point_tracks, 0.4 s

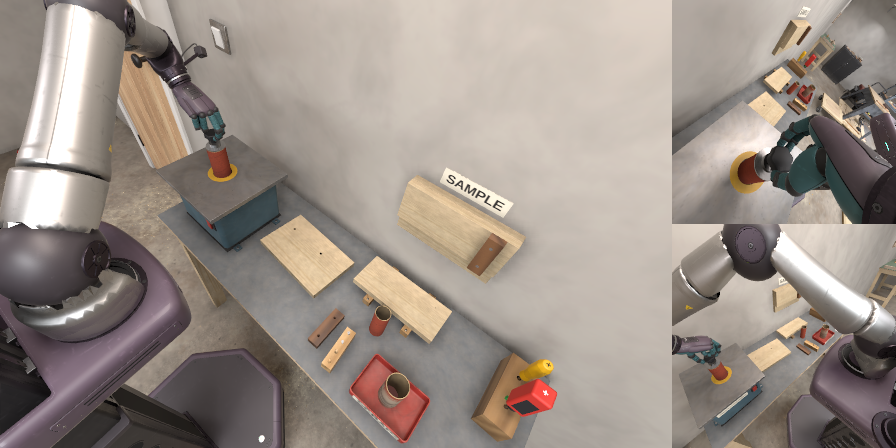R -355 -262 874, -7 64 77, 81 48 -33, 34, tips 13 22 124, 24 70 125, 6 71 125, -10 41 61, -21 40 55. Base. Camera 876, 7 -64 -76
0: (199.3, 90.5, 0.782)
1: (204.6, 127.7, 0.883)
2: (217.2, 135.0, 0.865)
3: (0.013, 0.022, 0.124)
4: (0.024, 0.070, 0.125)
5: (0.006, 0.071, 0.125)
6: (-0.010, 0.041, 0.061)
7: (-0.021, 0.040, 0.055)
base: (0.000, 0.000, 0.000)

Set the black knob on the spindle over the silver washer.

0: (199.5, 90.8, 0.783)
1: (205.6, 127.0, 0.888)
2: (216.5, 136.6, 0.861)
3: (0.013, 0.017, 0.124)
4: (0.024, 0.074, 0.125)
5: (0.007, 0.075, 0.125)
6: (-0.010, 0.041, 0.063)
7: (-0.021, 0.040, 0.057)
